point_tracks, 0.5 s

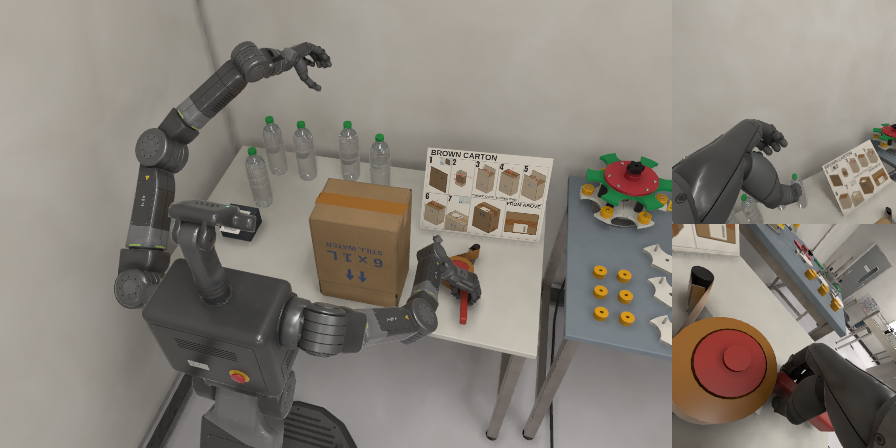R 419 232 1755, 12 75 65, 98 -1 -18, 20, tips 13 27 124, 21 62 126, 4 62 126, -11 61 121, -29 60 110. L -37 -386 1400, 61 42 67, -31 91 -29, 58, tips 15 -10 124, 21 -83 125, 4 -84 125, -12 -85 121, -27 -83 111. Base. Camera 2228, -7 -68 -73
0: (465.1, 268.9, 1.676)
1: (457.4, 294.3, 1.758)
2: (470.2, 294.5, 1.751)
3: (0.013, 0.027, 0.124)
4: (0.021, 0.062, 0.126)
5: (0.004, 0.062, 0.126)
6: (-0.011, 0.061, 0.121)
7: (-0.029, 0.060, 0.110)
10: (289.9, 44.1, 1.319)
11: (315.9, 86.5, 1.388)
12: (325.4, 61.6, 1.411)
13: (0.015, -0.010, 0.124)
14: (0.021, -0.083, 0.125)
15: (0.004, -0.084, 0.125)
16: (-0.012, -0.085, 0.121)
17: (-0.027, -0.083, 0.111)
base: (0.000, 0.000, 0.000)

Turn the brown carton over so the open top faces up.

0: (464.9, 268.9, 1.676)
1: (452.8, 294.3, 1.761)
2: (474.8, 294.5, 1.749)
3: (0.015, 0.014, 0.124)
4: (0.021, 0.080, 0.126)
5: (0.004, 0.079, 0.126)
6: (-0.013, 0.077, 0.122)
7: (-0.028, 0.081, 0.110)
10: (289.8, 44.0, 1.319)
11: (315.8, 86.4, 1.388)
12: (325.3, 61.5, 1.411)
16: (-0.012, -0.084, 0.121)
17: (-0.027, -0.086, 0.109)
